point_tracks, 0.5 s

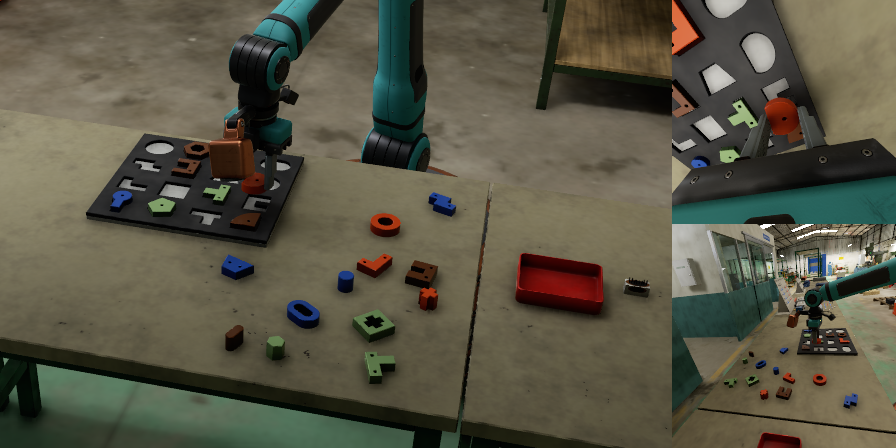R -141 -81 1868, -6 83 55, 91 27 -30, 39. Camera 1040, 6 -83 -55
0: (257.2, 117.5, 1.803)
1: (241.0, 173.2, 1.877)
2: (270.4, 181.6, 1.860)

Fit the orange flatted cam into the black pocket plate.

0: (270.5, 110.0, 1.886)
1: (255.9, 165.4, 1.956)
2: (281.3, 169.4, 1.950)
